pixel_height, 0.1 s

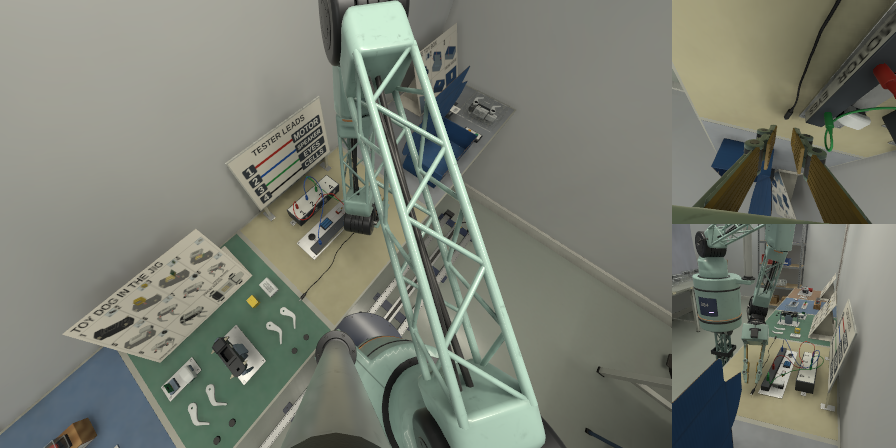R 192 869 510, 35 69 64, -88 0 48, 30. Base. Head 42 66. Camera 940, 0 91 41, 100 0 0

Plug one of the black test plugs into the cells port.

R377200051501490507500 B500500500 E499499
